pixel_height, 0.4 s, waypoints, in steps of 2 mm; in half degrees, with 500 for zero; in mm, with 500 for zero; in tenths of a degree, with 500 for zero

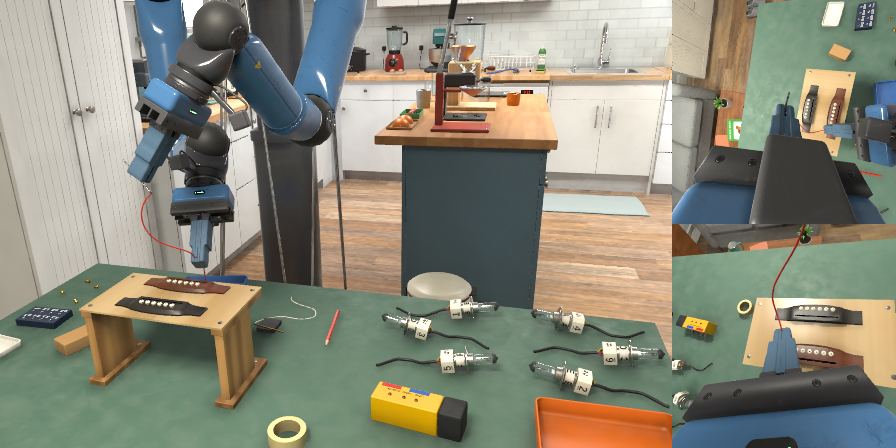R -231 352 839, 2 70 -72, -100 6 3, 0. L -278 188 772, -54 82 -20, 26 39 88, 1. Base. Camera 1350, -1 34 94, 100 3 0

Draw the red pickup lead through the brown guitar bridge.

L141170581500500500499 B500500500
